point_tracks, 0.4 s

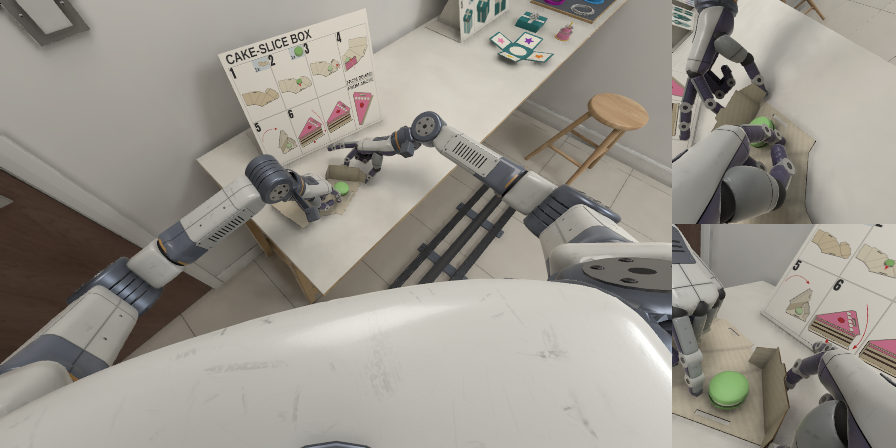R 61 -145 723, -34 64 69, -84 -54 8, 82, tips 13 18 124, 24 77 126, 4 153 102, -10 40 66, -21 39 59. L -47 -38 677, -4 50 86, -72 59 -37, 0, tips 33 -78 95, 29 -110 121, 5 -40 64, -10 -37 59, -22 -37 55. Base. Head -14 62. Camera 1392, 0 -47 -88
0: (374.7, 136.5, 0.640)
1: (371.1, 182.1, 0.719)
2: (341.1, 163.7, 0.727)
3: (0.013, 0.018, 0.124)
4: (0.024, 0.077, 0.126)
5: (0.004, 0.153, 0.102)
6: (-0.010, 0.040, 0.066)
7: (-0.021, 0.039, 0.059)
10: (316.4, 179.9, 0.573)
11: (314.9, 210.9, 0.673)
12: (320.4, 206.7, 0.680)
13: (0.033, -0.078, 0.095)
14: (0.029, -0.110, 0.121)
15: (0.005, -0.040, 0.064)
16: (-0.010, -0.037, 0.059)
17: (-0.022, -0.037, 0.055)
base: (0.000, 0.000, 0.000)
head: (-0.239, 1.083)

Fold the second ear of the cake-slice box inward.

0: (376.5, 140.7, 0.634)
1: (367.8, 186.4, 0.711)
2: (342.0, 163.0, 0.727)
3: (0.015, 0.016, 0.124)
4: (0.024, 0.076, 0.126)
10: (316.6, 181.3, 0.580)
11: (313.9, 212.4, 0.678)
12: (319.3, 208.3, 0.686)
14: (0.027, -0.103, 0.123)
15: (0.005, -0.040, 0.065)
17: (-0.022, -0.038, 0.055)
